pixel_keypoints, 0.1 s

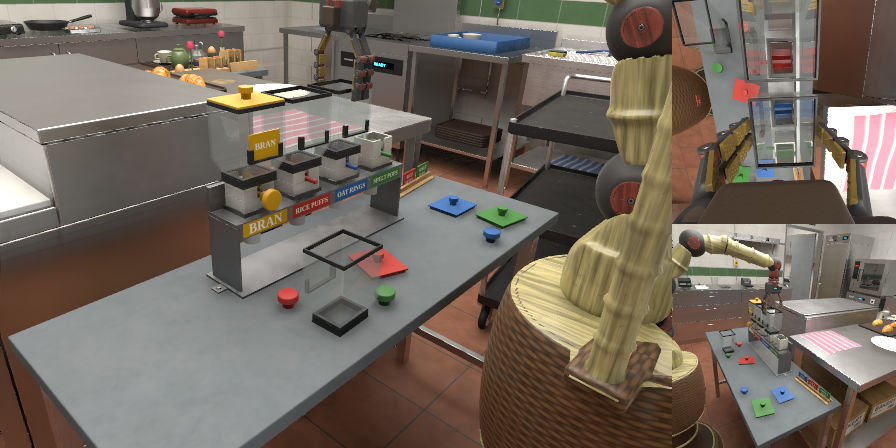R 8 -284 1101, -4 90 43, -74 -32 59, 100. Base. Camera 566, 3 -90 -43

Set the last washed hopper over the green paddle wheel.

R506208500 B500500500
